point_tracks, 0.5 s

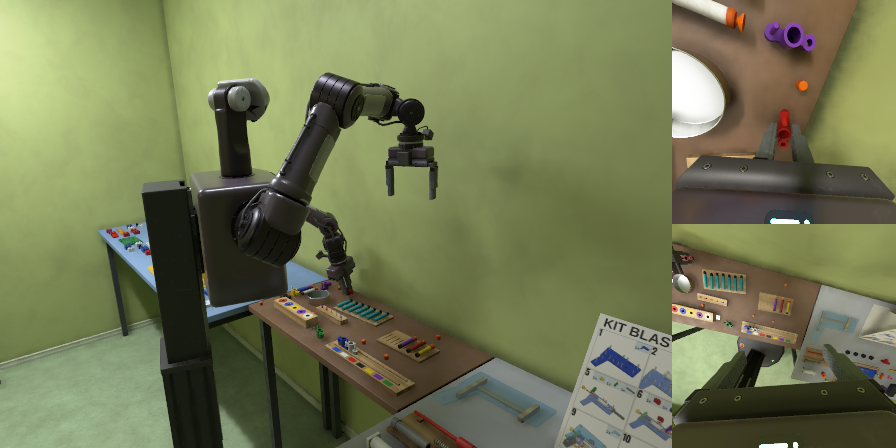R 199 -82 1259, 5 96 26, 82 11 -57, 110. L 43 251 1837, 26 88 39, 63 -46 63, 19. Base. Camera 741, -5 -97 -26
0: (409.9, 146.2, 1.228)
1: (388.7, 190.2, 1.296)
2: (433.3, 193.7, 1.223)
10: (338.2, 261.7, 1.790)
11: (349.3, 285.5, 1.849)
12: (343.0, 291.0, 1.824)
base: (0.000, 0.000, 0.000)

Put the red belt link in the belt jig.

0: (410.0, 146.2, 1.229)
1: (388.8, 190.2, 1.297)
2: (433.5, 193.8, 1.223)
10: (338.1, 255.7, 1.783)
11: (348.6, 280.4, 1.838)
12: (343.3, 284.7, 1.820)
